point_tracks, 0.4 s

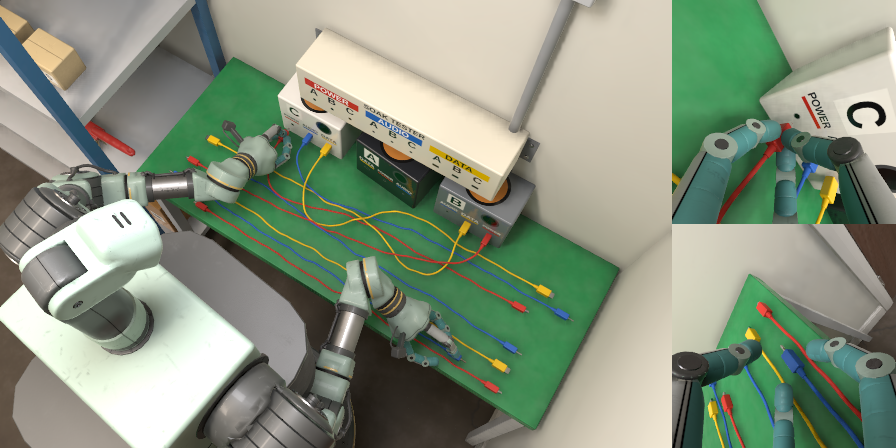R 221 256 1322, 70 63 33, -45 2 89, 45, tips 0 -30 147, 26 15 147, -26 15 147. L -126 -202 1512, 44 -49 75, 23 -74 -63, 5, tips 0 6 145, 14 -4 148, -10 -4 147. Base. Camera 1372, -3 -38 -93
0: (404.5, 314.1, 1.282)
1: (453.2, 351.2, 1.293)
2: (434.1, 346.3, 1.351)
3: (0.000, -0.030, 0.147)
4: (0.026, 0.015, 0.147)
5: (-0.026, 0.015, 0.147)
10: (252.8, 157.7, 1.422)
11: (281.6, 131.6, 1.504)
12: (279.7, 140.4, 1.519)
13: (0.000, 0.006, 0.145)
14: (0.014, -0.004, 0.148)
15: (-0.010, -0.004, 0.147)
base: (0.000, 0.000, 0.000)

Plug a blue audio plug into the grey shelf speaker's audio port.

0: (404.6, 313.9, 1.282)
1: (453.4, 351.1, 1.293)
2: (434.3, 346.2, 1.351)
3: (0.000, -0.031, 0.147)
4: (0.027, 0.015, 0.147)
5: (-0.027, 0.016, 0.146)
10: (254.5, 154.6, 1.424)
11: (283.3, 129.8, 1.507)
12: (281.7, 136.9, 1.520)
13: (0.000, 0.001, 0.143)
14: (-0.001, 0.000, 0.141)
15: (0.004, 0.001, 0.139)
